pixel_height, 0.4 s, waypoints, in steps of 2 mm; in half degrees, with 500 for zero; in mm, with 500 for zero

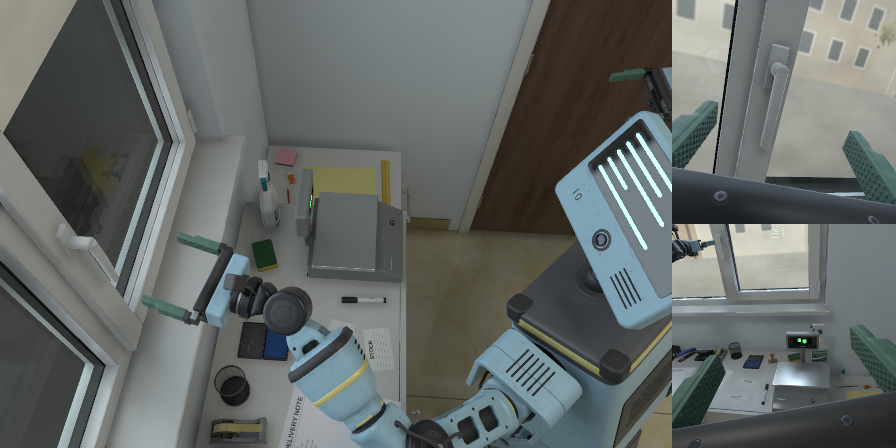R 646 872 930, -99 7 -8, -9 -16 98, 110. L -276 779 439, -95 -9 31, 31 -1 95, 110. Camera 2316, 0 83 56, 100 0 0

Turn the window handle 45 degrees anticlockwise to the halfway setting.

R623097722500500500500 L142273752500500500440
